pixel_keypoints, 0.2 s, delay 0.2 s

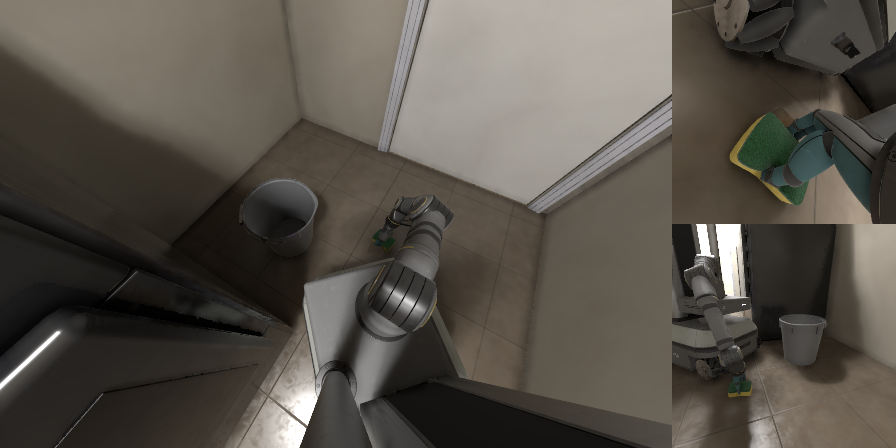R 219 78 1044, 6 39 92, -72 65 -22, 40, tips 13 11 105, 17 63 106, 4 64 106. Camera 968, 0 -49 -87

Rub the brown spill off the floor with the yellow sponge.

R542520485543527485536538488t501508499i500496499m500496499
